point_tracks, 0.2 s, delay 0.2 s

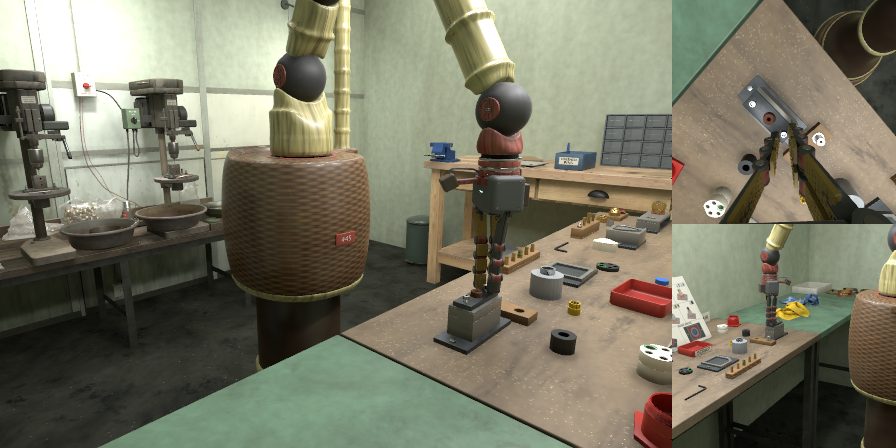R 261 93 752, 1 97 22, -5 -22 97, 14. Base. Camera 1174, -1 -97 -23
0: (494.7, 208.5, 0.725)
1: (493.5, 281.8, 0.736)
2: (485.7, 274.9, 0.769)
base: (0.000, 0.000, 0.000)

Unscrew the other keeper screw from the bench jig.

0: (494.1, 209.0, 0.719)
1: (484.2, 281.0, 0.739)
2: (493.4, 277.4, 0.755)
